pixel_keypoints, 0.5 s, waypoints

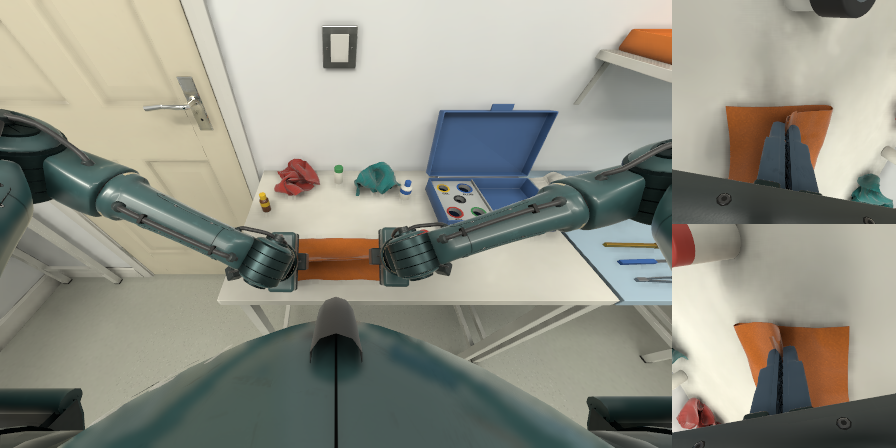R 110 81 542, -2 17 99, -1 99 -17, 2. L -99 88 539, 2 15 99, 1 -99 15, 2. Base. Head 0 48. Camera 489, 0 -67 -74

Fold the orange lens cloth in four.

R560563499545552500545566501 L445570501458559500458569503 B500500500 E499500
